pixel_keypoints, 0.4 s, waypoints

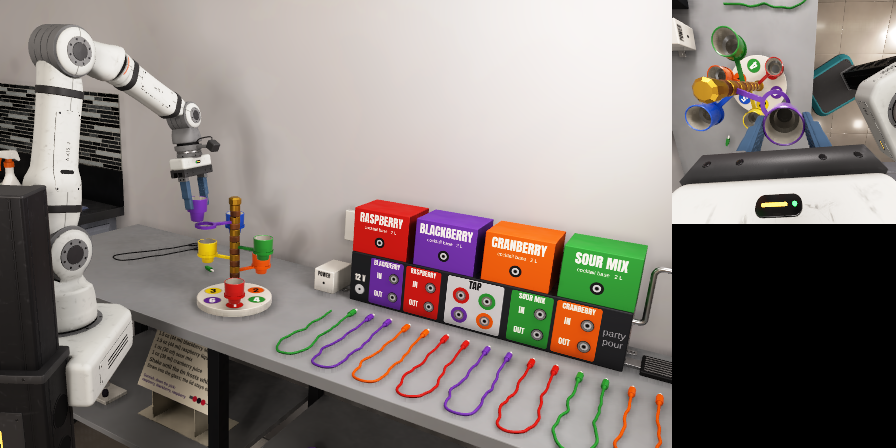R -364 -55 1521, 11 98 18, -44 21 -87, 53. Base. Camera 1518, 5 -97 -26

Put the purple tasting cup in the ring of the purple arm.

R361401505376465502360473508 B500500500
